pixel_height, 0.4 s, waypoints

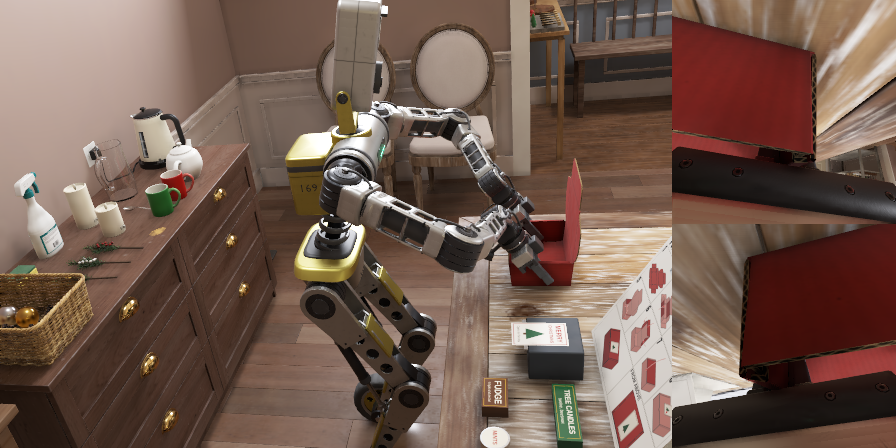R 401 971 1381, 57 81 -14, 21 2 98, 10. L 436 971 1594, 58 81 -12, 21 -1 98, 9. Base. Camera 996, -7 47 88, 99 15 0

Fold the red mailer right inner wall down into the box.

R548277023501501495497 L538234022498499497497 B500500500
